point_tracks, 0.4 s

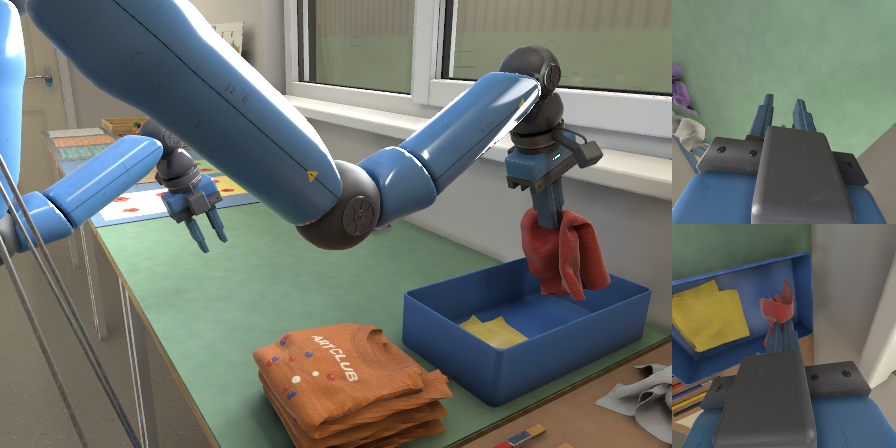R 320 -10 795, 32 81 49, 78 -52 34, 3. L -243 32 1047, 28 83 47, -80 48 -37, 30. Base. Camera 1209, 0 -95 -32
0: (538.5, 145.0, 0.737)
1: (544.5, 220.2, 0.791)
2: (554.7, 212.1, 0.799)
10: (185.6, 186.3, 0.990)
11: (199.7, 245.7, 1.038)
12: (222.4, 233.0, 1.056)
base: (0.000, 0.000, 0.000)

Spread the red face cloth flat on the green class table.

0: (517.4, 120.7, 0.742)
1: (528.2, 194.8, 0.799)
2: (539.3, 185.7, 0.806)
10: (185.5, 186.2, 0.990)
11: (199.6, 245.5, 1.038)
12: (222.3, 232.9, 1.056)
